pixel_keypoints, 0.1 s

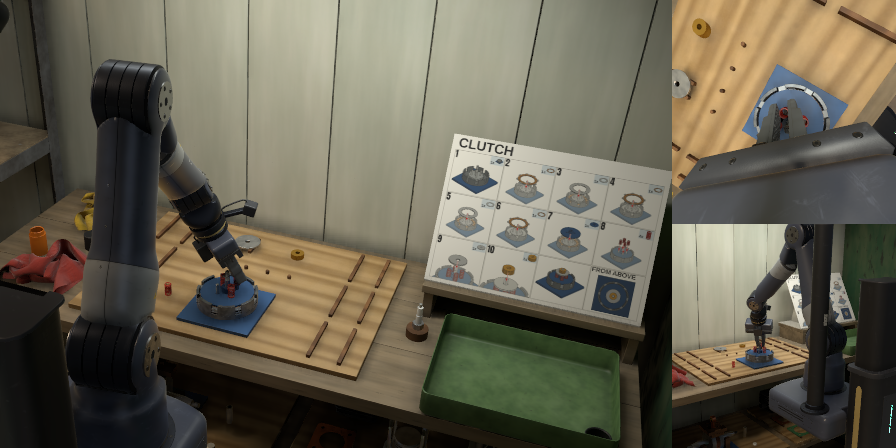R -194 99 1536, 31 71 63, 47 46 -76, 14. Base. Camera 938, 6 -87 -49

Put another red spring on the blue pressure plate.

R377516503400575502405585505 B500500500
